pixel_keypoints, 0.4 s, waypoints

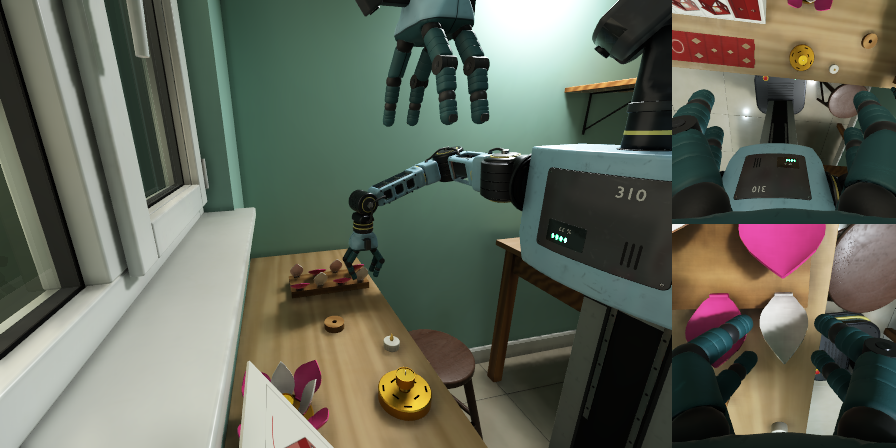R 85 148 961, 3 95 30, 98 -9 20, 50, tips 19 -33 131, 19 33 131, -19 34 131, -19 -33 131. L 109 -131 369, 3 95 30, -29 -28 92, 112, tips 19 66 131, 19 -66 131, -19 -66 131, -19 66 131. Base. Camera 498, -3 -95 -30

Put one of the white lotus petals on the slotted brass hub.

R526520504514576503539571505t500500500i500501500m500501500r500500500 L597159500
